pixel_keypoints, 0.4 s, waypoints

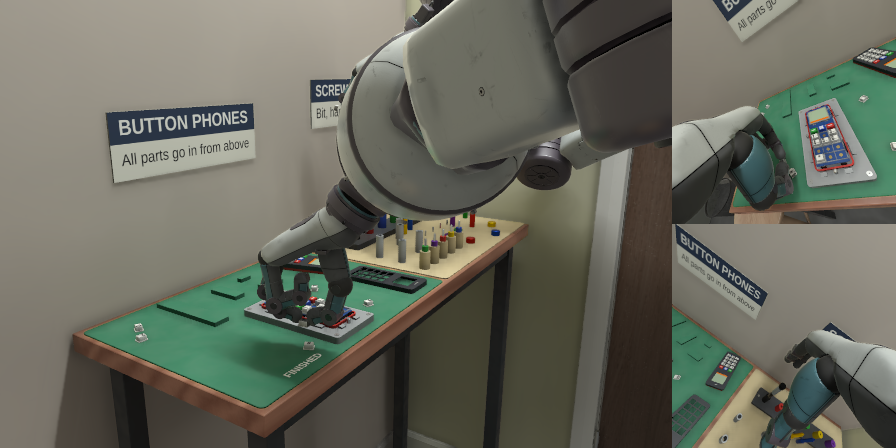R 80 -189 1068, 1 97 25, -87 -12 47, 119, tips 21 -14 152, 30 130 154, 6 130 155. L -42 130 732, 1 96 26, 96 6 -28, 0, tips 24 -44 133, 27 -72 135, 9 -55 79. Camera 1146, -1 -97 -25

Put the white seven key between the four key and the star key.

R542251500575351500509348500 L473505534483632539466636522t501496498i501504498m500500500
